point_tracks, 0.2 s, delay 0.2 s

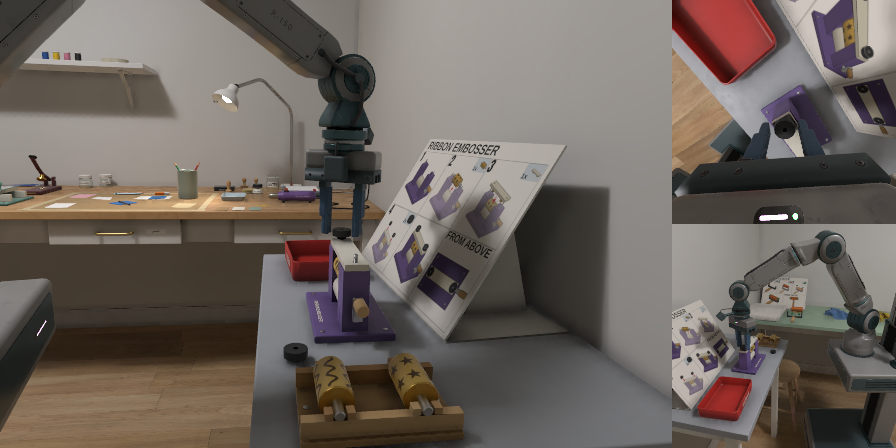R 9 5 725, -3 98 19, 94 9 -33, 40. Camera 274, 3 -98 -20
0: (342.9, 149.9, 0.702)
1: (322.9, 224.3, 0.735)
2: (358.3, 227.9, 0.715)

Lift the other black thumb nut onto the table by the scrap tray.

0: (343.6, 150.1, 0.701)
1: (331.1, 225.3, 0.730)
2: (351.1, 227.3, 0.719)
